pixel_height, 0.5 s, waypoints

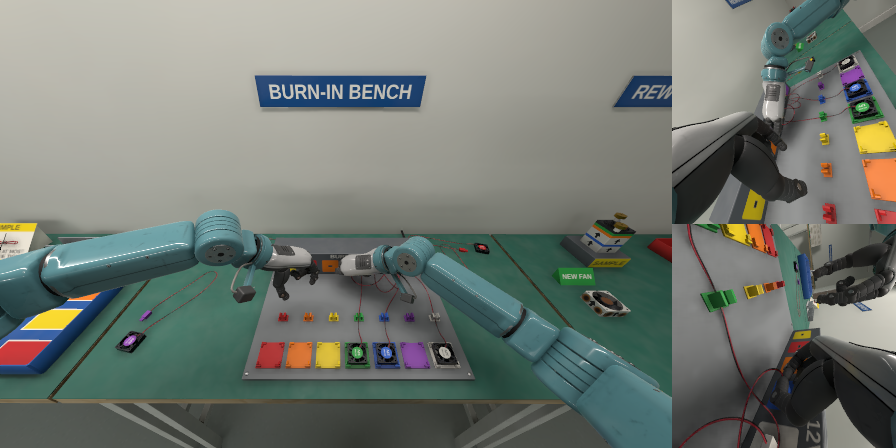R 43 489 432, -7 81 58, -100 -8 -1, 0, tips 21 43 103, 20 53 103, 6 43 72. L -83 418 322, 3 100 2, -82 4 -57, 34, tips 15 -13 125, 15 -80 125, 6 -44 74. Base. Head 0 37. Camera 517, 0 60 80, 100 0 0

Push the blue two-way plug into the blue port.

R350273028501501500502t496489503i498510504m500500500 L299286098500500500501t500500500i500500500m500500500 B500500500
